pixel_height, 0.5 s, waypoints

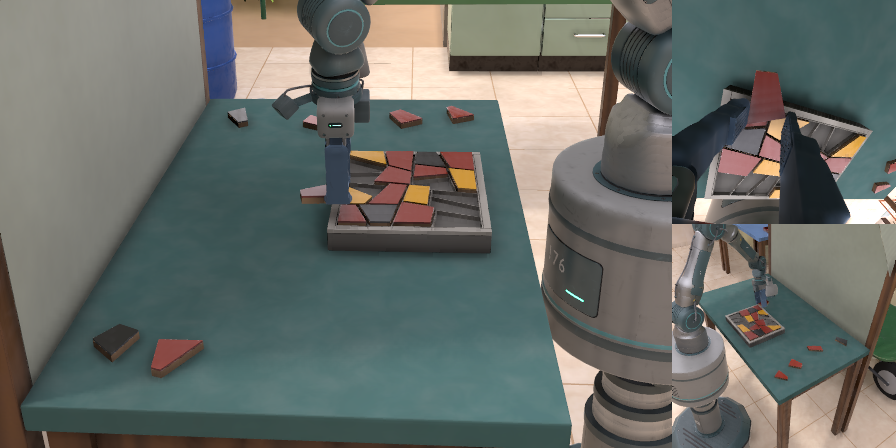R -8 527 1194, 1 98 20, 2 -20 98, 43. Base. Camera 604, -1 45 89, 100 2 0

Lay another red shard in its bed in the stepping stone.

R433157075500526499496 B500500500
